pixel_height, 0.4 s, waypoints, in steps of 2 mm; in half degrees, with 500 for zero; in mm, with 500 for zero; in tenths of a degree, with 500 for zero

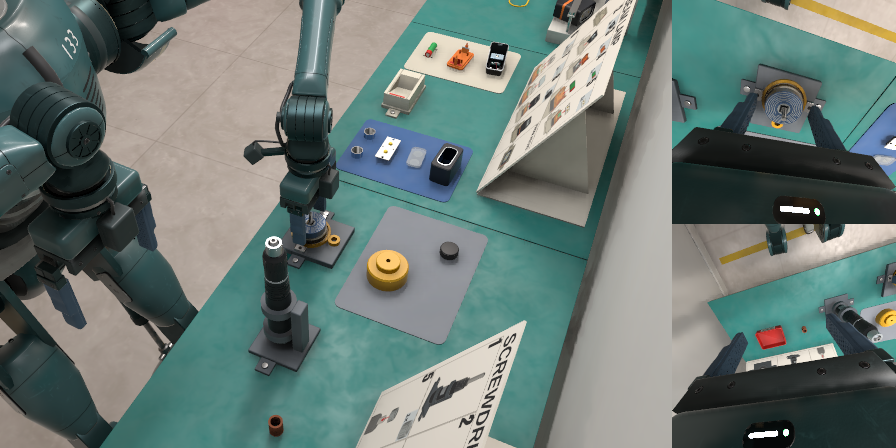R -238 604 488, 0 100 0, 46 0 89, 110. L -37 846 802, 0 100 0, 38 0 92, 72. Base. Camera 1692, 0 73 68, 100 -1 0

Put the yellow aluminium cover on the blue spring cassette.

R111274544500500500500 L333215438500499499509 B499500500
